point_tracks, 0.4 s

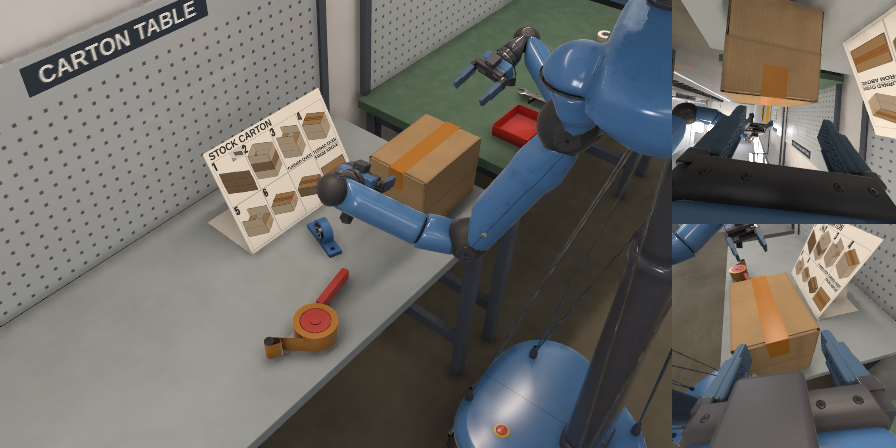R 378 -372 1974, -73 68 -9, -62 -59 52, 90. L 95 -125 1761, 45 -21 87, -85 -41 34, 90. Base. Camera 1348, -2 -73 -68
0: (499.8, 62.1, 1.985)
1: (483.9, 100.1, 1.946)
2: (455.7, 80.7, 2.003)
10: (352.2, 180.8, 1.657)
11: (354.0, 164.7, 1.780)
12: (392.1, 181.6, 1.742)
base: (0.000, 0.000, 0.000)

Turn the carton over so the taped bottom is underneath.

0: (499.5, 62.2, 1.983)
1: (483.6, 100.3, 1.944)
2: (455.4, 80.9, 2.001)
10: (351.7, 181.5, 1.656)
11: (353.6, 165.3, 1.779)
12: (391.7, 182.2, 1.741)
base: (0.001, -0.021, -0.006)
